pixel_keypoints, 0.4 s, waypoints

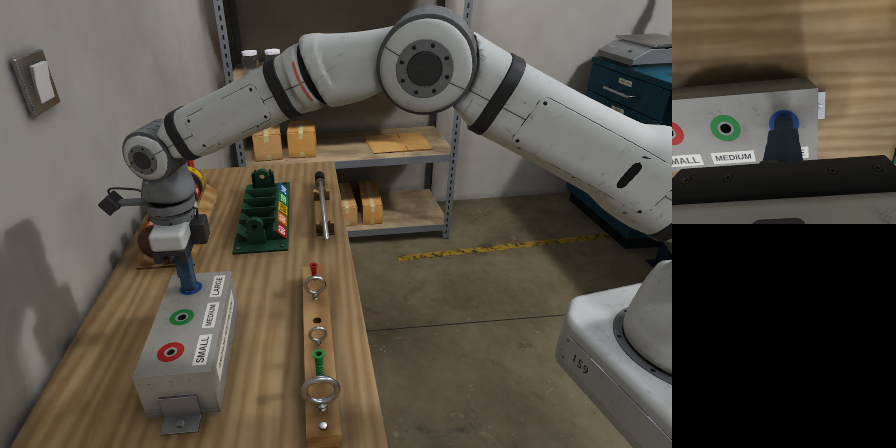R -237 92 735, 2 86 51, -8 -50 86, 0. Base. Camera 535, -4 -86 -50

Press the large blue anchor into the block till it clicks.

R338492506352593504355582504 B500500500
